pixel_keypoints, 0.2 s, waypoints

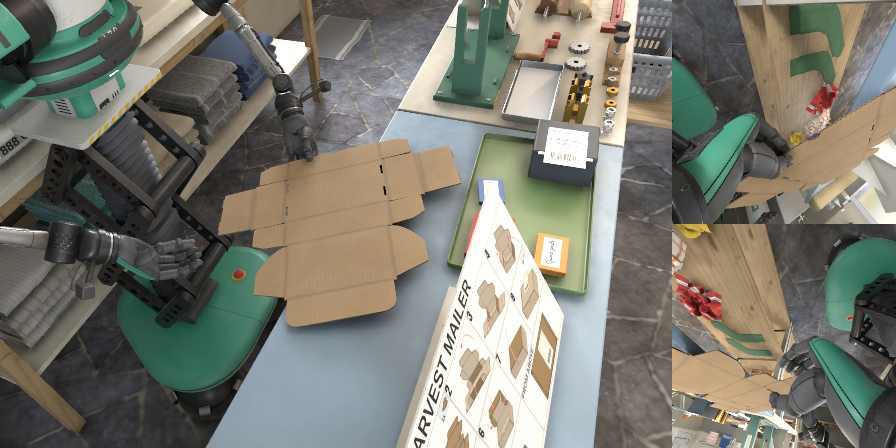R -279 56 1026, 95 -26 17, 3 62 79, 40, tips 15 19 124, 21 74 125, 4 74 125, -13 75 122, -27 77 109. L -60 -151 1262, 15 63 -76, -28 -72 -64, 0, tips 14 -40 124, 18 -52 124, 4 -52 125, -12 -52 122, -28 -50 109. Base. Camera 784, -9 -68 -73

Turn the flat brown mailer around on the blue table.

R293554498353525488359551490t500500500i500500500m500500500r500500500l500500500 L460374497469404496471414496t504466482i502517492m501511494r501503499l501502499 B500500500
